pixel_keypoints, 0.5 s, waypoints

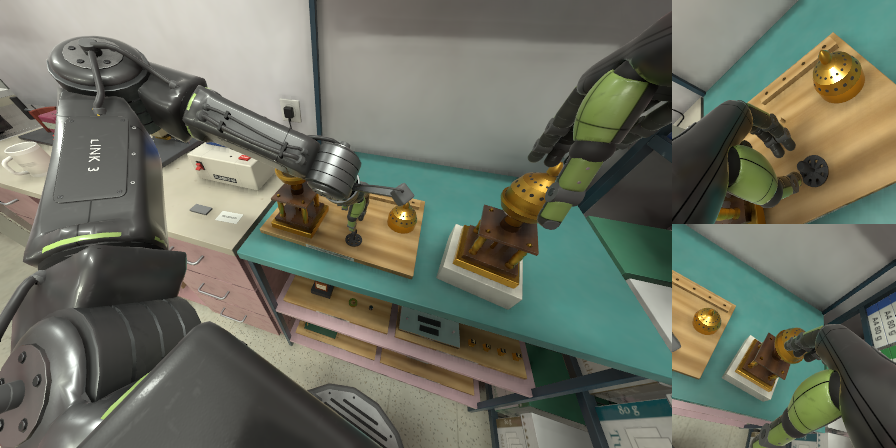R 211 -44 223, 0 69 72, 50 -62 60, 96, tips 15 -12 123, 21 106 124, 4 106 125, -13 107 122, -28 104 102. L 45 -8 526, -1 69 73, -35 68 -65, 23, tips 15 -28 124, 24 -66 125, 6 -66 125, -10 -40 66, -21 -40 60. Camera 1326, 0 -69 -72

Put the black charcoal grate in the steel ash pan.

R842186498714484500706394499 L522438520514510513521489521t500500500i499500500m500500500r500500500l500500500
